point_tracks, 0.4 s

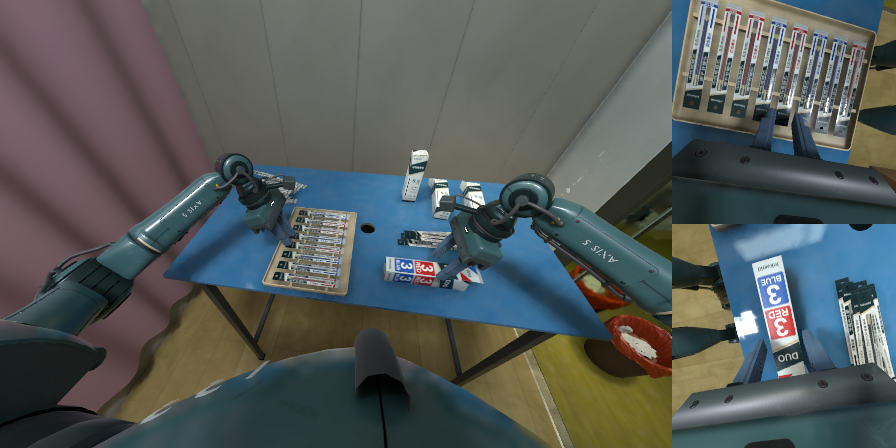R 233 88 498, -34 65 69, 15 -68 72, 51. L -124 32 581, 41 70 59, -15 69 -71, 24. Base. Camera 473, 0 -72 -70
0: (481.9, 228.9, 0.416)
1: (442.6, 276.3, 0.473)
2: (436.7, 250.5, 0.524)
10: (259.3, 200.5, 0.510)
11: (284.8, 241.8, 0.566)
12: (289.8, 229.6, 0.597)
base: (0.000, 0.000, 0.000)

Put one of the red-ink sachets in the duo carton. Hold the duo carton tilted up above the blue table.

0: (468.6, 239.1, 0.438)
1: (432.6, 283.3, 0.495)
2: (427.8, 258.0, 0.545)
10: (260.8, 205.8, 0.522)
11: (285.6, 245.7, 0.578)
12: (290.5, 233.6, 0.609)
